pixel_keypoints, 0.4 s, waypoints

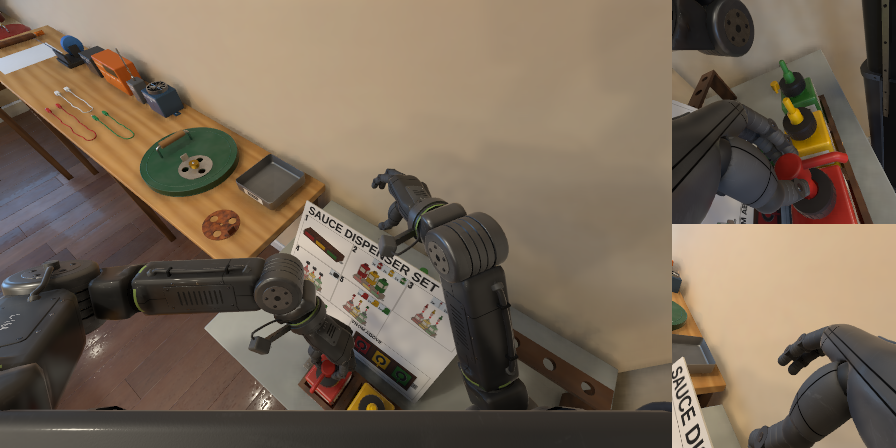R 81 -35 519, -30 19 93, -5 -98 19, 62, tips 12 2 104, 20 77 105, 5 76 105, -8 34 55, -18 33 50. L -12 255 516, -9 75 66, -93 -30 21, 19, tips 14 -22 105, 20 -54 105, 5 -54 105, -9 -36 47, -18 -35 43. Base. Head 0 55. Camera 768, 0 -57 -82

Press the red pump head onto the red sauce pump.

R598446573569505563558457557t500509500i500494500m500494500l500500500 L498662499481704500503719498t500501500i499498500m499498500r500500500l501501501 B500500500
